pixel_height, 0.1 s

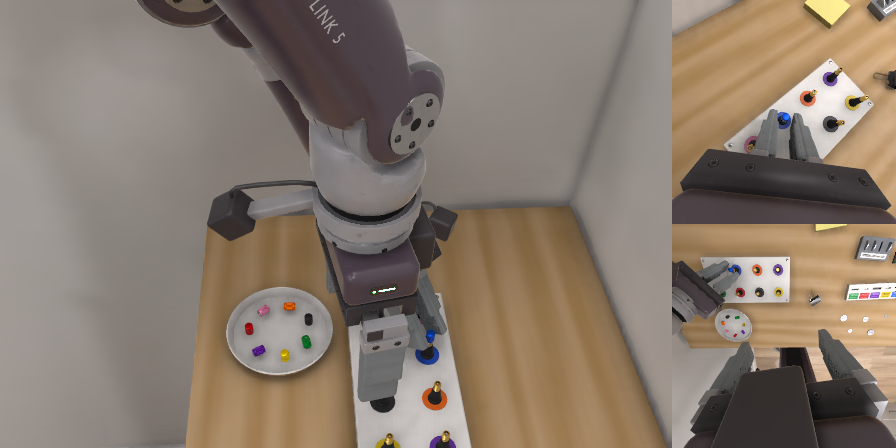R 21 460 325, 0 100 0, 23 0 -97, 94. L 103 664 467, 41 80 -44, -73 0 -68, 20. Camera 718, 0 72 69, 100 0 0

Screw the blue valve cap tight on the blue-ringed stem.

R359327258500500500500 L425329056513500512500
